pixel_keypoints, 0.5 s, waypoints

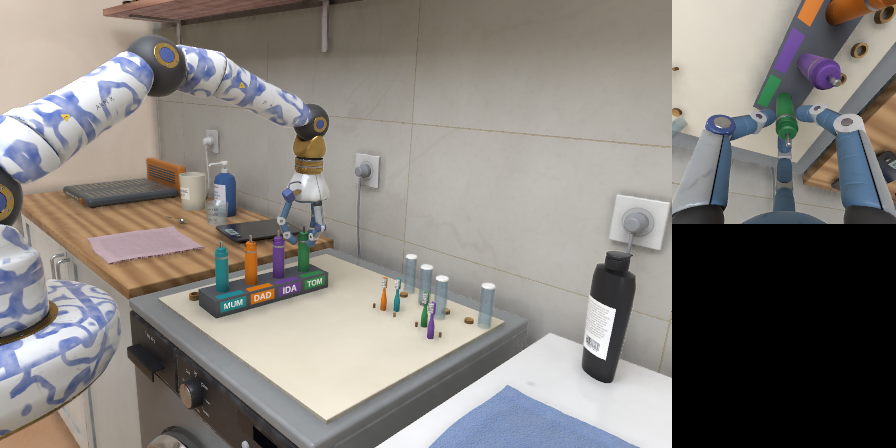R -67 32 1109, -6 95 29, -61 -27 74, 28, tips 0 -19 145, 22 11 145, -19 12 146. Base. Camera 441, 3 -96 -26

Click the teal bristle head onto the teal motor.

R471438499477524495461512503t500492502i503502501m494503500 B500500500
